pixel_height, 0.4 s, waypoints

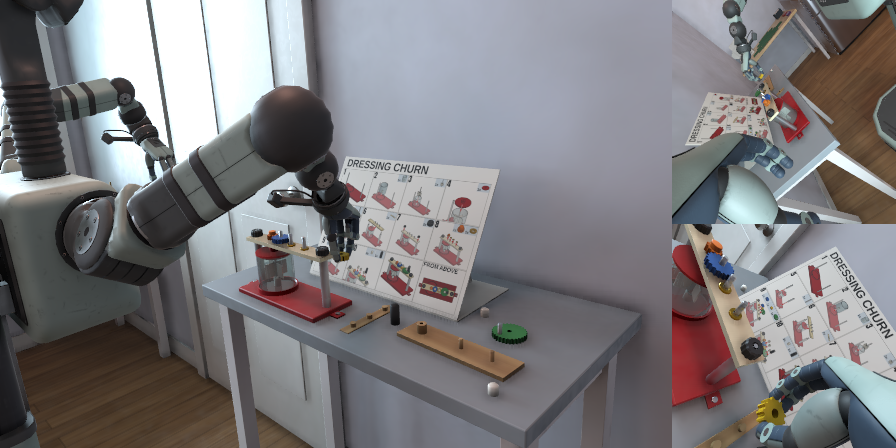R -14 322 932, 1 100 0, 39 0 92, 20, tips 13 22 104, 20 55 105, 5 55 105, -8 36 47. L -461 240 1335, 1 100 0, -81 1 59, 46, tips 13 -10 104, 20 -68 105, 5 -69 105, -8 -34 56. Base. Camera 469, -2 27 96, 100 7 0

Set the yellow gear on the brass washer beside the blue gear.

R293215192500540501486t501514496i499494498m501494497r500500500 L161182228500500500499t500501500i500500500r500500499 B500500500
